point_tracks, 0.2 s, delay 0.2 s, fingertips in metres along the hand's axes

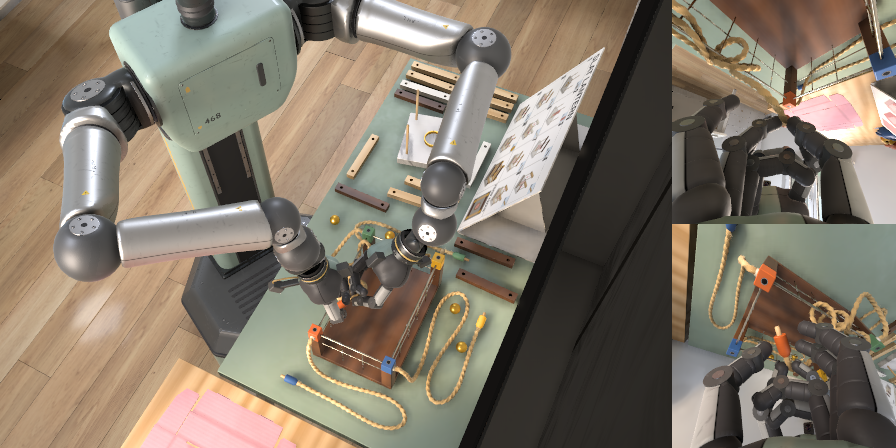R 6 149 1382, 30 47 83, -15 -84 53, 26, tips 0 -23 145, 23 24 147, 0 21 147, -23 -21 97. L 40 134 1381, -55 57 61, 30 82 -49, 3, tips 0 12 146, 23 -57 147, 0 -9 147, -23 22 98. Base. Camera 1442, -6 -52 -85
0: (317.9, 275.0, 1.283)
1: (339.8, 311.4, 1.370)
2: (336.1, 289.9, 1.395)
3 thumb: (0.000, -0.023, 0.145)
4 index: (0.023, 0.024, 0.147)
5 middle: (0.000, 0.021, 0.147)
6 ring: (-0.023, -0.021, 0.097)
10: (393.8, 258.9, 1.308)
11: (358.1, 298.1, 1.376)
12: (354.2, 287.5, 1.387)
13 thumb: (0.000, 0.012, 0.146)
14 index: (0.023, -0.057, 0.147)
15 middle: (0.000, -0.009, 0.147)
16 ring: (-0.023, 0.022, 0.098)
base: (0.000, 0.000, 0.000)

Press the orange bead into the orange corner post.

0: (288.5, 262.0, 1.301)
1: (309.2, 305.9, 1.378)
2: (313.0, 285.0, 1.405)
3 thumb: (0.000, -0.023, 0.144)
4 index: (0.023, 0.025, 0.147)
6 ring: (-0.023, -0.021, 0.098)
10: (400.2, 276.1, 1.316)
11: (361.3, 308.3, 1.389)
12: (360.4, 299.1, 1.400)
13 thumb: (0.000, 0.010, 0.145)
15 middle: (0.000, -0.004, 0.145)
